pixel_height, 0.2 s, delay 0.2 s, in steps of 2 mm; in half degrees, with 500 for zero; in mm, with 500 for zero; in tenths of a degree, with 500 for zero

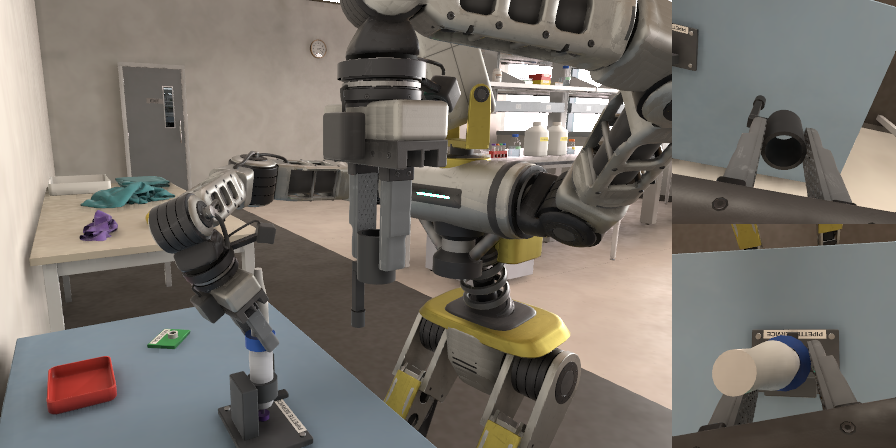R -110 299 646, 38 86 33, 66 0 -75, 42. L 35 104 396, 0 100 0, 49 0 -87, 32. Base. Camera 1208, 0 20 98, 100 0 0

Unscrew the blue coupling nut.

R258335455500482501487 L376248552500500500486 B500500500
